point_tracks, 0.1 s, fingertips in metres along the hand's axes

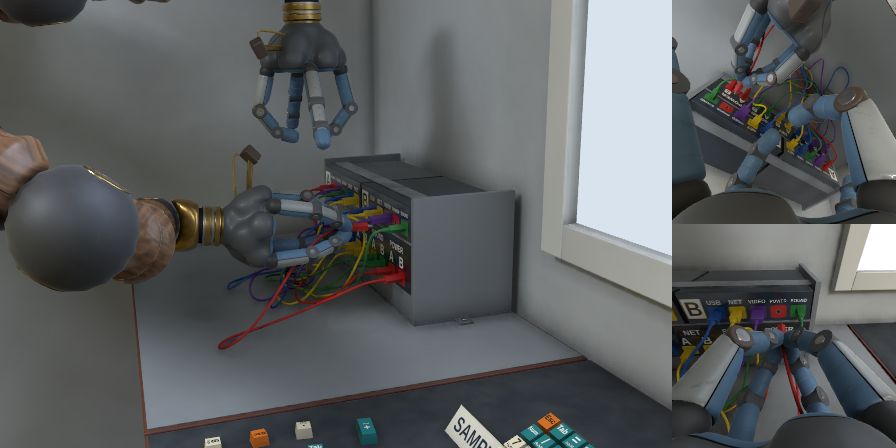R 5 8 1091, 97 3 24, 10 84 -53, 1, tips 0 -13 178, 9 0 178, -1 8 179, -10 0 178. L -47 -131 1120, 3 97 23, -98 7 -20, 22, tips 0 21 163, 144 0 159, 0 -21 162, -146 0 157. Base. Camera 1209, -3 -97 -23
0: (261.0, 226.4, 1.063)
1: (337.7, 222.7, 1.097)
2: (339.2, 234.4, 1.086)
3 thumb: (0.000, -0.013, 0.178)
4 index: (0.009, 0.000, 0.178)
5 middle: (-0.001, 0.008, 0.179)
6 ring: (-0.010, 0.000, 0.178)
10: (302.8, 62.4, 1.093)
11: (292.5, 140.7, 1.116)
12: (318.5, 139.4, 1.124)
13 thumb: (0.000, 0.021, 0.163)
14 index: (0.144, 0.000, 0.159)
15 middle: (0.000, -0.021, 0.162)
16 ring: (-0.146, 0.000, 0.157)
base: (0.000, 0.000, 0.000)

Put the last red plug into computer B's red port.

0: (265.6, 225.7, 1.065)
1: (342.0, 222.4, 1.099)
2: (343.4, 233.4, 1.089)
3 thumb: (0.000, -0.004, 0.173)
4 index: (-0.005, 0.000, 0.170)
5 middle: (0.000, -0.008, 0.169)
6 ring: (0.005, 0.000, 0.169)
10: (302.8, 62.3, 1.093)
11: (292.5, 140.7, 1.116)
12: (318.4, 139.4, 1.124)
13 thumb: (0.000, 0.020, 0.163)
14 index: (0.146, 0.000, 0.158)
